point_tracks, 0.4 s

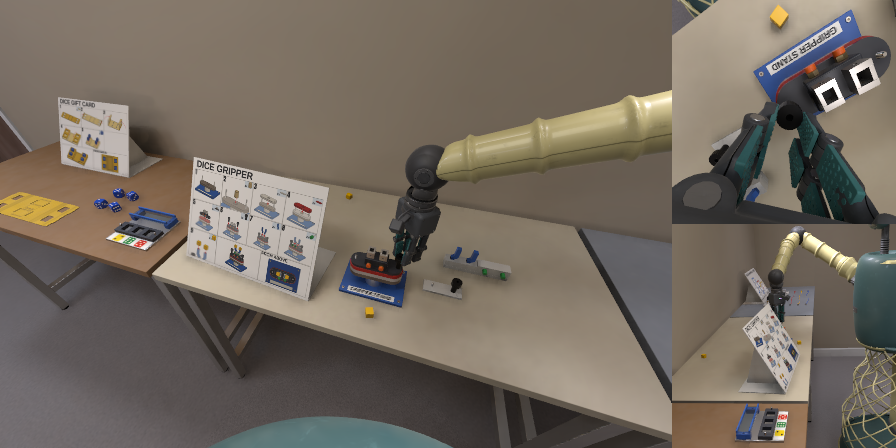R 176 70 651, 0 76 65, -42 -59 69, 24. Base. Camera 607, 0 -76 -65
0: (416.1, 213.0, 0.574)
1: (411.8, 257.3, 0.636)
2: (401.0, 245.5, 0.666)
base: (0.000, 0.000, 0.000)

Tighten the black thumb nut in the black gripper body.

0: (416.7, 217.1, 0.563)
1: (405.2, 261.2, 0.627)
2: (408.7, 250.0, 0.655)
